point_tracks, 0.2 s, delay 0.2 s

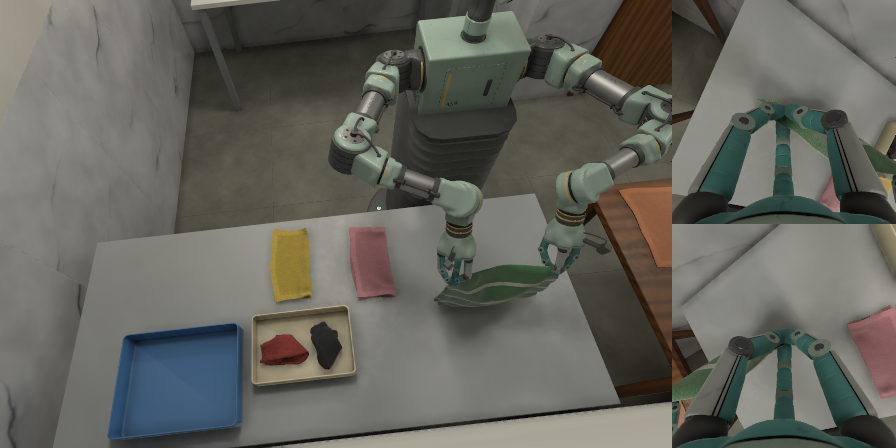R 303 143 1005, 9 84 54, -54 -41 73, 0, tips 0 -6 146, 4 3 149, -11 7 146. L 567 116 1006, 9 84 53, -45 51 -73, 4, tips 0 10 145, 6 -4 147, -10 -7 145. Base. Camera 2029, -5 -48 -88
0: (456.5, 240.7, 0.940)
1: (455.8, 280.8, 0.997)
2: (449.9, 276.7, 1.012)
3: (0.000, -0.006, 0.146)
4: (0.004, 0.003, 0.149)
5: (-0.011, 0.007, 0.146)
10: (565.3, 229.3, 0.942)
11: (554.8, 270.8, 0.997)
12: (555.2, 265.3, 1.015)
13: (0.000, 0.010, 0.145)
14: (0.006, -0.004, 0.147)
15: (-0.010, -0.007, 0.145)
base: (0.000, 0.000, 0.000)

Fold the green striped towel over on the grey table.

0: (460.4, 256.0, 0.921)
1: (466.5, 303.0, 0.949)
2: (451.7, 294.7, 0.987)
3: (0.000, 0.015, 0.132)
4: (-0.027, -0.015, 0.122)
5: (0.016, -0.009, 0.127)
10: (571.8, 244.3, 0.922)
11: (565.4, 291.3, 0.955)
12: (565.4, 283.7, 0.983)
13: (0.000, -0.009, 0.134)
14: (-0.021, 0.012, 0.124)
15: (0.013, 0.007, 0.128)
